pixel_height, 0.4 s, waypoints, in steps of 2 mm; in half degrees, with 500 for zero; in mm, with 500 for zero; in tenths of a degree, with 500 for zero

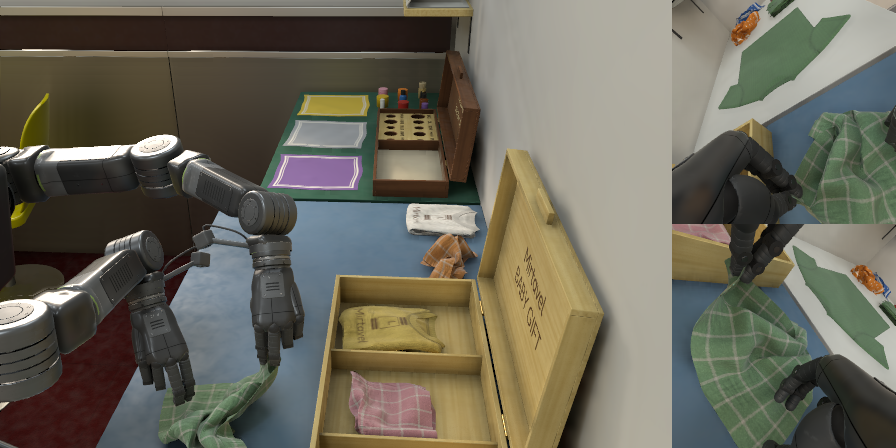R -266 726 816, 0 100 0, 47 0 -88, 38, tips 15 21 124, 23 73 125, 6 73 125, -10 40 66, -22 39 59. L -112 659 806, 1 100 0, -13 0 99, 0, tips 15 -46 124, 25 -48 125, 6 -51 125, -10 -43 56, -22 -42 51. Base. Camera 1561, -1 47 88, 100 1 0

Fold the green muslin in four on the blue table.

R178392409500500501501t500500500i500500500m500500500r500500500l501500499 L269354451500500500501t505470483i493515493m498515491r500500500l501500500 B500500500
